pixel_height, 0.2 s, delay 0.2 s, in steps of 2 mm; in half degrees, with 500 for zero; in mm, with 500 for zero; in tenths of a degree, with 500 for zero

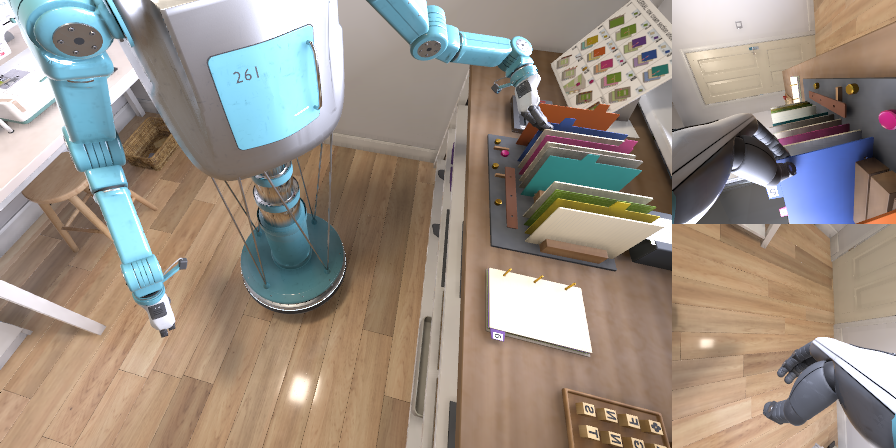R -472 845 262, -46 84 30, 30 46 -84, 40, tips 15 19 125, 21 74 125, 4 75 126. L 575 571 692, 70 54 -47, 47 15 87, 0, tips 14 -41 123, 18 -51 125, 5 -52 125. Base. Camera 1464, 0 84 55, 100 0 0

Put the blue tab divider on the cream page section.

R163312310500500500501t500499500i500500501m500500500 L548121455505492499500t504477490i502517492m500507496
